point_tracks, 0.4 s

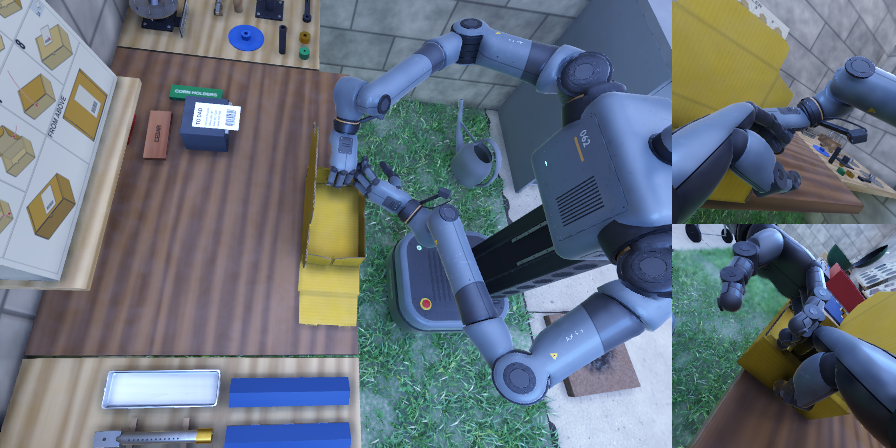R 9 -126 974, -24 41 88, 2 91 -42, 3, tips 17 39 122, 25 59 123, 6 59 123, -14 59 120. L 98 -152 926, -25 -79 56, 89 4 45, 39, tips 16 -19 124, 26 -75 125, 6 -74 125, -15 -76 121. Base. Camera 1636, 16 -38 -91
0: (351.1, 149.8, 0.869)
1: (338.4, 172.5, 0.979)
2: (338.6, 179.9, 0.969)
3: (0.017, 0.039, 0.122)
4: (0.025, 0.059, 0.123)
5: (0.006, 0.059, 0.123)
6: (-0.014, 0.059, 0.120)
10: (388.9, 199.0, 0.859)
11: (382.8, 165.0, 0.939)
12: (363.3, 162.4, 0.913)
13: (0.016, -0.019, 0.124)
14: (0.026, -0.075, 0.125)
15: (0.006, -0.074, 0.125)
16: (-0.015, -0.076, 0.121)
base: (0.000, 0.000, 0.000)

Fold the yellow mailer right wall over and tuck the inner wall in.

0: (352.5, 149.8, 0.866)
1: (339.0, 173.1, 0.975)
2: (339.3, 179.5, 0.967)
3: (0.019, 0.061, 0.112)
4: (0.024, 0.045, 0.118)
5: (0.006, 0.047, 0.116)
6: (-0.014, 0.056, 0.119)
10: (385.7, 201.8, 0.870)
11: (380.9, 168.1, 0.951)
12: (360.6, 165.9, 0.925)
15: (0.006, -0.077, 0.125)
16: (-0.016, -0.075, 0.121)
